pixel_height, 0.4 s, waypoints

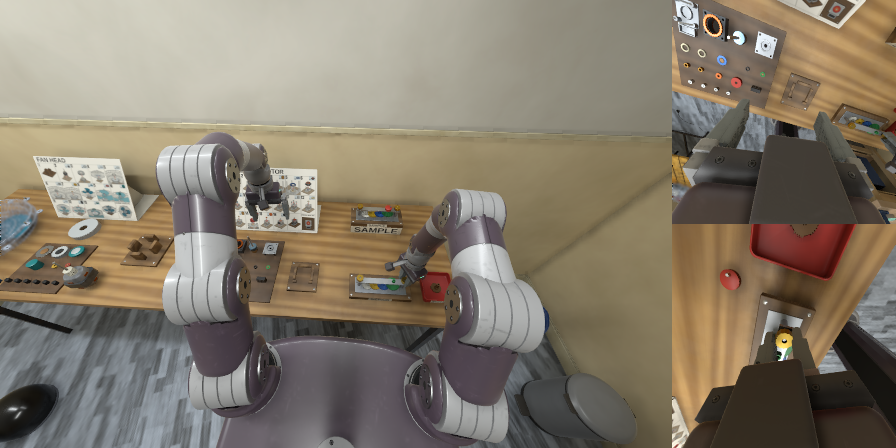R 258 771 377, 1 100 0, 40 0 -92, 25. L -216 556 504, 0 100 0, 100 0 9, 94. Base. Camera 861, 0 77 64, 100 0 0

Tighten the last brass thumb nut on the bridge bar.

R404279090501552501475 L271214306 B500500500
